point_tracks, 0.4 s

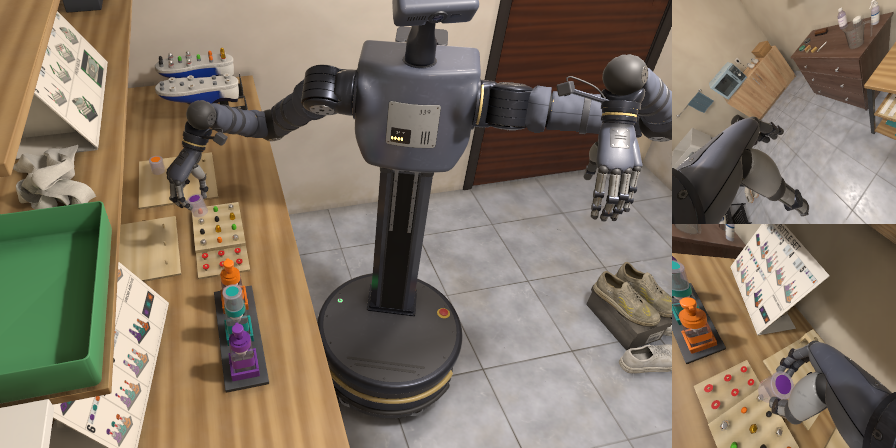R -369 -64 1538, 17 76 63, -72 53 -45, 34, tips 15 21 124, 24 70 125, 6 71 125, -10 43 56, -22 42 51. L 492 -58 1123, -1 74 68, 15 -67 73, 96, tips 15 12 123, 21 -106 124, 4 -106 125, -13 -107 122, -28 -104 102. Base. Camera 1184, 1 -74 -68
0: (178.6, 160.7, 1.463)
1: (202.4, 193.4, 1.551)
2: (185.3, 204.0, 1.526)
3: (0.015, 0.021, 0.124)
4: (0.024, 0.070, 0.125)
5: (0.006, 0.071, 0.125)
6: (-0.010, 0.043, 0.056)
7: (-0.022, 0.042, 0.051)
10: (613.2, 140.3, 1.042)
11: (587.5, 174.1, 1.165)
12: (597.9, 212.4, 1.081)
13: (0.015, 0.012, 0.123)
14: (0.021, -0.106, 0.124)
15: (0.004, -0.106, 0.125)
16: (-0.013, -0.107, 0.122)
17: (-0.028, -0.104, 0.102)
base: (0.000, 0.000, 0.000)

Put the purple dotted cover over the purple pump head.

0: (176.9, 177.9, 1.375)
1: (199.6, 212.3, 1.461)
2: (186.8, 221.1, 1.443)
3: (0.016, 0.041, 0.119)
4: (0.023, 0.060, 0.123)
5: (0.005, 0.062, 0.123)
6: (-0.010, 0.044, 0.055)
7: (-0.021, 0.041, 0.051)
10: (613.4, 140.4, 1.042)
11: (587.7, 174.1, 1.165)
12: (598.1, 212.4, 1.081)
